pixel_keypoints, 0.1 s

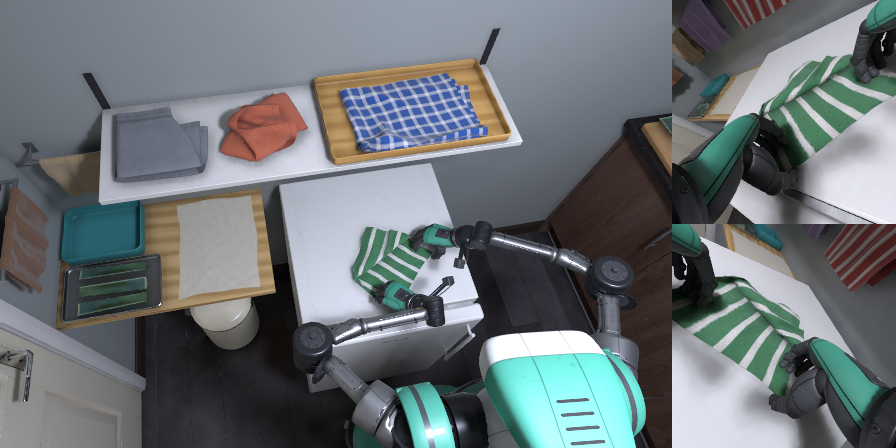R 286 90 1484, -12 49 86, -87 -47 15, 42, tips 15 18 125, 21 76 125, 4 75 126, -13 76 122, -28 78 109. L 178 225 1408, -3 39 92, 76 61 -23, 41, tips 14 -19 124, 21 -75 125, 4 -75 125, -12 -76 122, -27 -78 109. Base. Camera 1360, 4 -47 -88

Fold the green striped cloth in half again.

R599515503595547503580535502t500501500i500500500m500500500r500500500l500500500 L563594502566621502548599503t501502501i500500500m500500500r500500500l500500500 B500500500
